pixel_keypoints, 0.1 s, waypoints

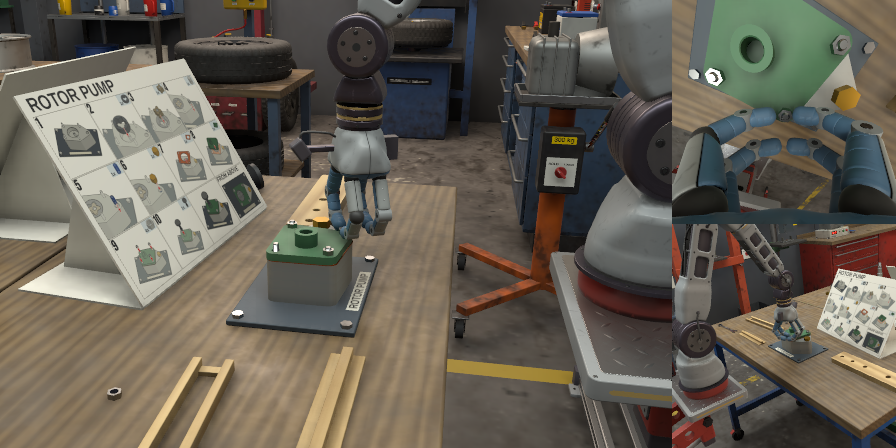R 27 14 924, -2 94 35, -28 -34 90, 16, tips 18 -15 130, 18 17 130, -18 10 128, -18 -11 128. Base. Camera 405, 1 -94 -34

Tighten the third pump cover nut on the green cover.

R521386502525521501512506503t500500500i500499500m500503501r500498501 B500500500
